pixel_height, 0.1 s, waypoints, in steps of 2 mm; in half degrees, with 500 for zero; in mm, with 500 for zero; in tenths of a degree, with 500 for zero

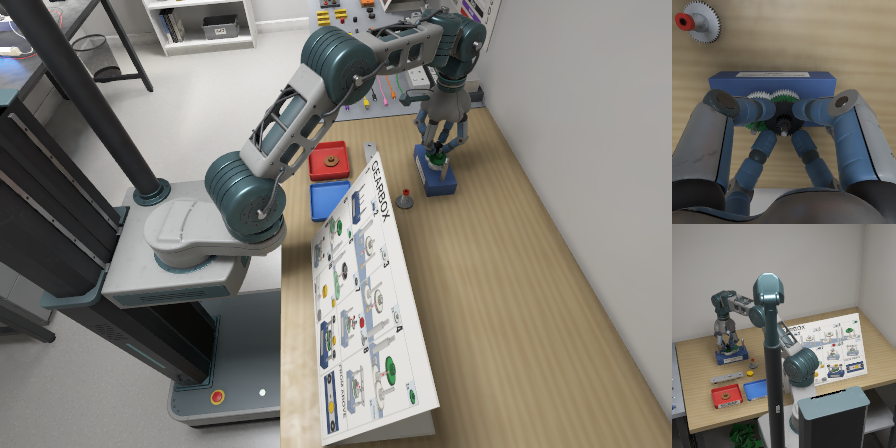R 224 605 706, 0 100 0, 64 0 77, 31, tips 0 -25 157, 25 0 157, 0 25 157, -25 0 157. Base. Camera 1553, -4 80 60, 100 5 0

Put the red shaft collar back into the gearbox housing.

R437137481501500500501t500500500i500500500m500500500r500500500 B501500500
